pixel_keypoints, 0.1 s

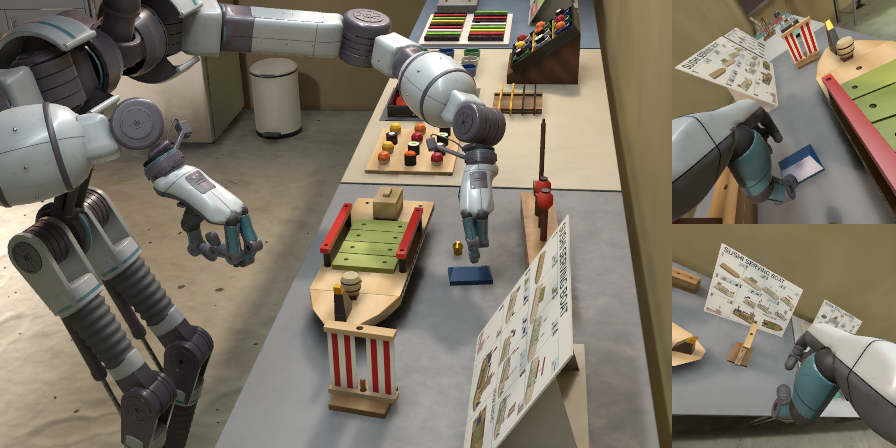R -177 64 1499, 7 89 44, 85 18 -50, 16, tips 24 32 133, 26 84 135, 9 54 93. L 279 48 1941, 5 89 45, 4 -45 89, 41, tips 21 -15 147, 22 -100 148, 9 -54 93. Base. Camera 1000, -6 -89 -45

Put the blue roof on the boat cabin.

R378456500t500500500i500500500m500500500 L635458502633528500636547503t500500500i500499500m500500500 B500500500
